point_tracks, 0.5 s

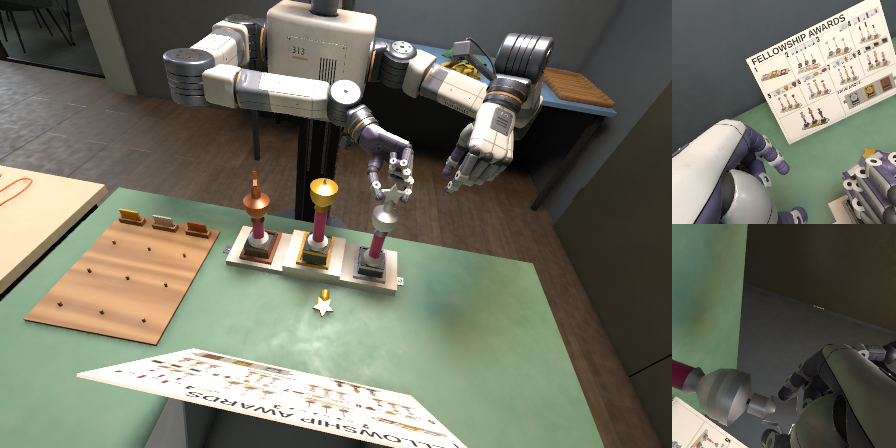R 108 -55 630, -5 93 -36, 99 8 6, 20, tips 15 23 124, 15 70 126, 7 45 65, -10 43 58, -22 42 53. L 205 -82 590, -37 64 67, 14 -68 72, 22, tips 15 -21 124, 16 -72 126, 7 -44 74, -10 -40 66, -21 -39 60. Base. Camera 1417, 12 -71 -69
0: (390.6, 142.0, 0.673)
1: (380.9, 193.5, 0.629)
2: (401.1, 195.3, 0.632)
3: (0.015, 0.023, 0.124)
4: (0.015, 0.070, 0.126)
5: (0.007, 0.045, 0.065)
6: (-0.010, 0.043, 0.058)
7: (-0.022, 0.042, 0.053)
10: (495.3, 121.4, 0.509)
11: (447.4, 171.2, 0.605)
12: (449.9, 184.5, 0.575)
13: (0.015, -0.021, 0.124)
14: (0.016, -0.072, 0.126)
15: (0.007, -0.044, 0.074)
16: (-0.010, -0.040, 0.066)
17: (-0.021, -0.039, 0.060)
base: (0.000, 0.000, 0.000)

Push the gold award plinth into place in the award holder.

0: (389.2, 133.8, 0.676)
1: (378.6, 184.5, 0.633)
2: (399.8, 186.4, 0.635)
3: (0.015, 0.021, 0.124)
4: (0.015, 0.072, 0.126)
5: (0.006, 0.043, 0.073)
6: (-0.010, 0.041, 0.064)
7: (-0.021, 0.039, 0.058)
10: (495.3, 121.3, 0.509)
11: (447.4, 171.2, 0.605)
12: (449.9, 184.5, 0.575)
14: (0.016, -0.072, 0.125)
16: (-0.010, -0.040, 0.065)
